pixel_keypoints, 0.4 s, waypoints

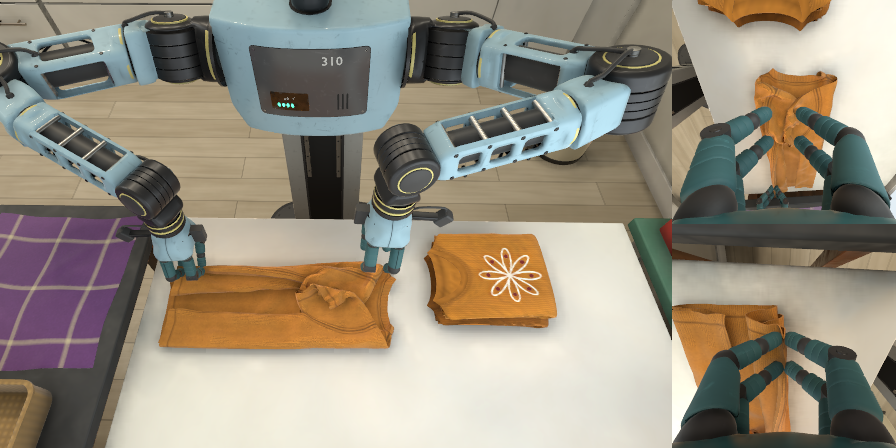R -275 82 794, 1 61 80, -4 -80 61, 0, tips 19 -9 128, 19 7 128, -19 7 128, -19 -8 128. L 67 51 689, -8 58 81, -2 81 -59, 24, tips 19 20 131, 19 -20 131, -19 -20 131, -19 20 131. Base. Camera 749, -1 -54 -84

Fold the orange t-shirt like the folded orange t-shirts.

R335489505355546514357531512t500516491i500476484m500476484r500526484 L553479500540564498539526502t500499500i500500500m500501500r500500500 B500500500
